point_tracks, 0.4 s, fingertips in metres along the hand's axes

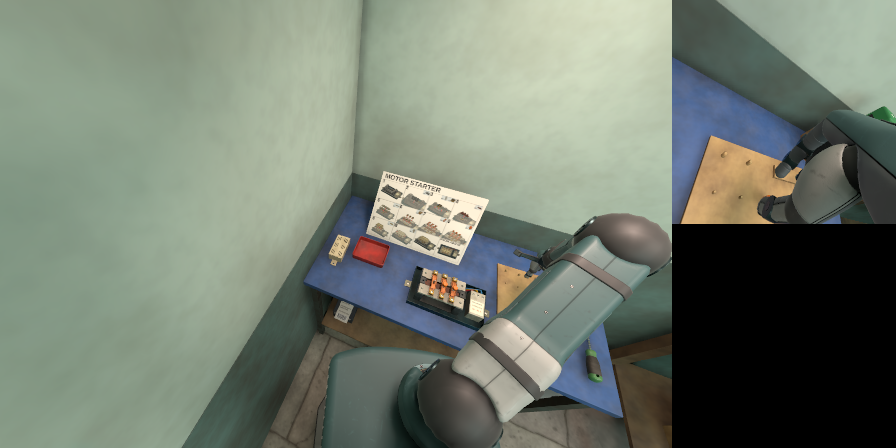R 692 169 893, 3 67 75, 75 -51 43, 13, tips 15 27 125, 15 67 125, 7 44 74. Base. Camera 956, 0 -63 -78
0: (549.8, 250.9, 0.804)
1: (527.4, 273.4, 0.886)
2: (531.2, 267.8, 0.900)
3 thumb: (0.015, 0.027, 0.125)
4 index: (0.015, 0.067, 0.125)
5 middle: (0.007, 0.044, 0.074)
base: (0.000, 0.000, 0.000)

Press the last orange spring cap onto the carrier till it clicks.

0: (563.5, 261.7, 0.834)
1: (539.6, 281.2, 0.920)
2: (544.3, 276.3, 0.932)
5 middle: (0.006, 0.044, 0.073)
